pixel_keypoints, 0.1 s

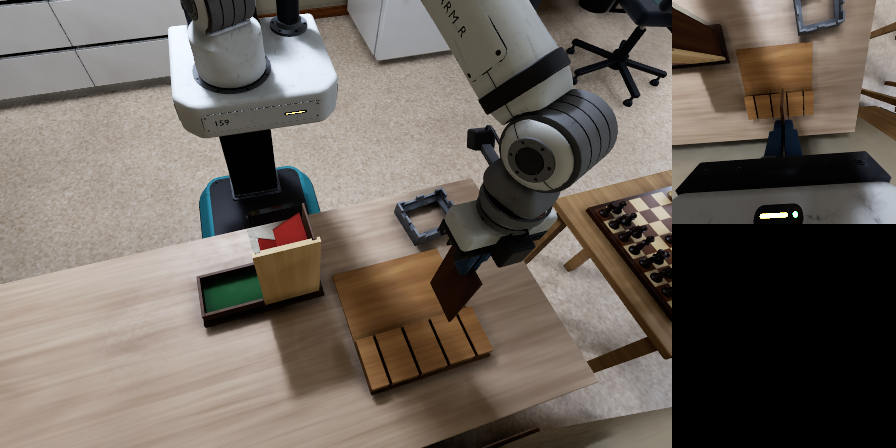R 175 52 518, -5 55 83, 95 -22 21, 3. Base. Camera 709, 5 -54 -84

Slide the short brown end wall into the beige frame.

R633433443594527454607522453 B500500500
